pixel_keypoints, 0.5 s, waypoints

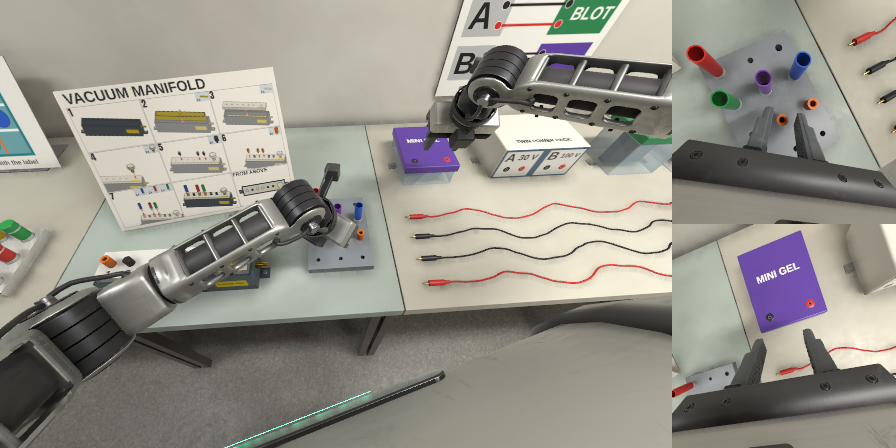R 227 -172 585, 2 15 99, 100 3 -2, 50. L 6 13 585, 28 18 94, 82 47 -34, 29. Base. Head -18 54. Camera 538, 0 -59 -81

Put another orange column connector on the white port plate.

R629334500 L484500533509522529494508525 B500500500
